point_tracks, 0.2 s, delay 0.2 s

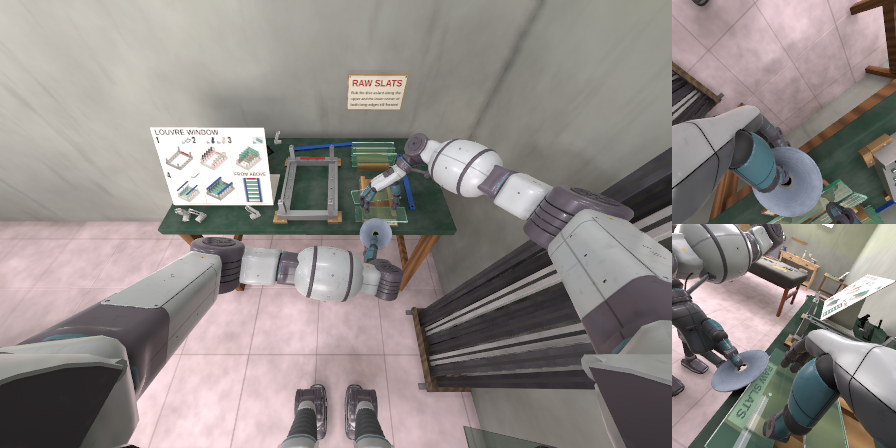R 174 -69 886, 0 74 68, -99 7 -8, 89, tips 24 1 153, 34 111 155, 10 111 153. L 138 68 866, 9 -75 65, 3 -65 -76, 1, tips 13 -44 152, 34 -67 154, 9 -65 154. Base. Head 0 54. Camera 727, 0 -58 -81
0: (383.5, 179.3, 0.804)
1: (392.3, 204.7, 0.890)
2: (365.4, 206.5, 0.881)
3: (0.024, 0.001, 0.153)
4: (0.034, 0.111, 0.155)
5: (0.010, 0.111, 0.153)
10: (371.2, 268.0, 0.788)
11: (371.2, 238.9, 0.858)
12: (370.3, 242.2, 0.874)
13: (0.013, -0.044, 0.152)
14: (0.034, -0.067, 0.154)
15: (0.009, -0.065, 0.154)
base: (0.000, 0.000, 0.000)
head: (0.002, 0.951)

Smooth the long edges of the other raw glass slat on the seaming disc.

0: (383.5, 184.8, 0.826)
1: (391.5, 209.7, 0.910)
2: (366.1, 211.3, 0.900)
3: (0.021, 0.005, 0.153)
5: (0.009, 0.111, 0.155)
10: (390.2, 269.9, 0.793)
11: (388.1, 240.9, 0.864)
12: (387.1, 244.0, 0.879)
13: (0.028, -0.078, 0.139)
14: (0.031, -0.055, 0.150)
15: (0.008, -0.055, 0.149)
